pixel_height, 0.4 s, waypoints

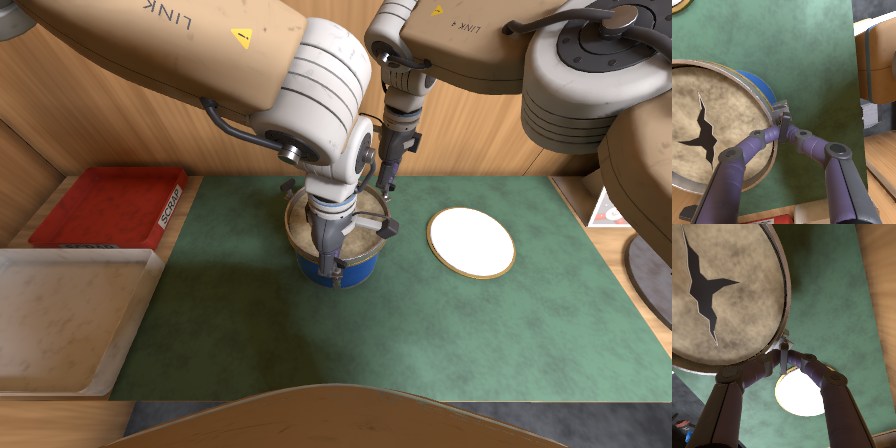R 108 403 401, 0 100 0, 47 0 88, 1, tips 0 -9 145, 0 8 146. L -5 400 220, 0 100 0, -26 0 -97, 2, tips 0 8 145, 0 -10 146. Base. Head 0 53. Camera 581, 0 80 59, 100 0 0

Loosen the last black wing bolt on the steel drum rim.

R387181186500500500501t500498500i500502500 L333257187500498500503t500503500i500498500 B500500500 E501500
